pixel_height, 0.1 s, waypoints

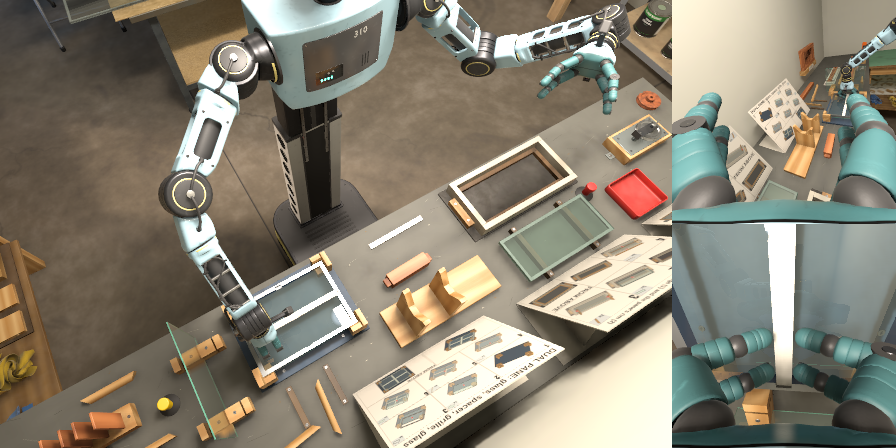R -195 1167 230, -4 100 7, 50 8 -86, 17, tips 19 -16 109, 19 17 109, -19 16 109, -19 -16 109. L 502 715 636, -52 7 -85, -82 23 52, 112, tips 19 66 131, 19 -66 131, -19 -66 131, -19 66 131. Base. Camera 1210, 0 90 43, 100 0 0

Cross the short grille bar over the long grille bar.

R263333043500500500501t500500500i500500500m500500499r500500500 L575094494 B500500500
